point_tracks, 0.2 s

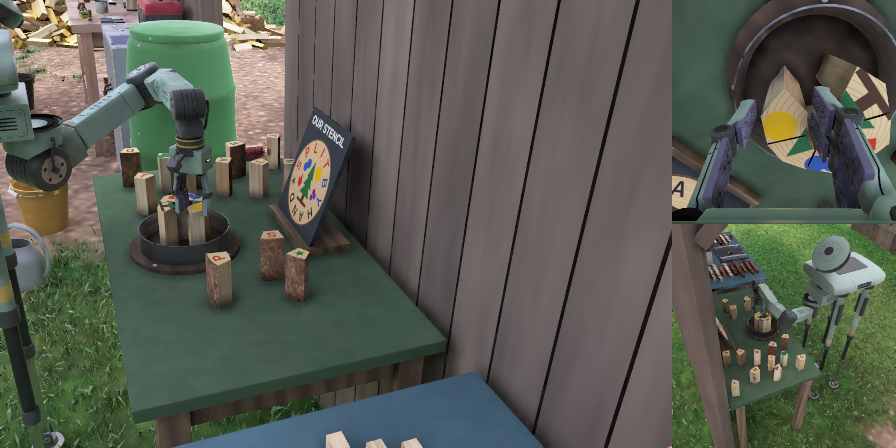R -337 -44 1505, -4 90 44, -94 -18 28, 52. Base. Camera 775, 4 -90 -44
0: (190.2, 156.8, 1.452)
1: (206.6, 207.1, 1.495)
2: (180.1, 201.8, 1.515)
base: (0.000, 0.000, 0.000)

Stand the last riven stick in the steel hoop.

0: (189.4, 145.7, 1.451)
1: (207.1, 196.1, 1.495)
2: (178.1, 191.4, 1.513)
